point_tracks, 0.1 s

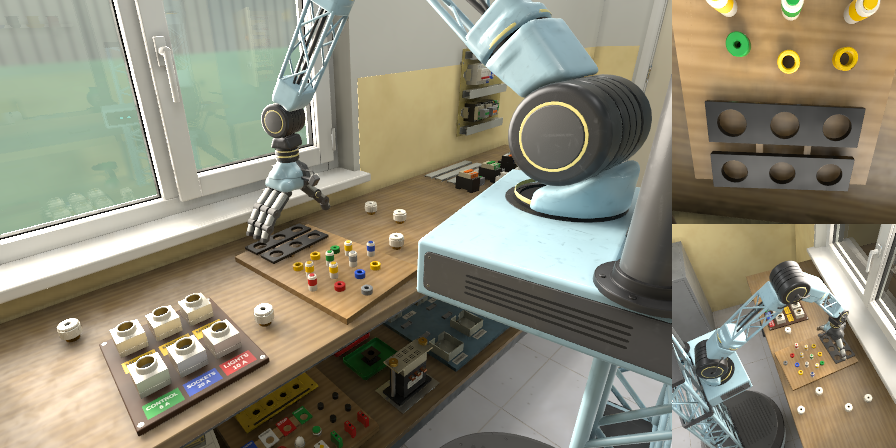R -113 -3 1099, 5 91 41, -70 32 -64, 152, tips 0 -119 156, 30 118 160, 0 118 160, -30 118 160. Camera 544, -5 -91 -41
0: (289.0, 179.6, 1.050)
1: (316.4, 212.2, 1.154)
2: (267.7, 232.7, 1.044)
3: (0.000, -0.119, 0.156)
4: (0.030, 0.118, 0.160)
5: (0.000, 0.118, 0.160)
6: (-0.030, 0.118, 0.160)

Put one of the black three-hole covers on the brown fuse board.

0: (289.7, 193.6, 1.065)
1: (316.5, 224.3, 1.169)
2: (268.7, 246.0, 1.059)
3: (0.000, -0.120, 0.156)
4: (0.030, 0.119, 0.160)
5: (0.000, 0.119, 0.160)
6: (-0.030, 0.119, 0.160)
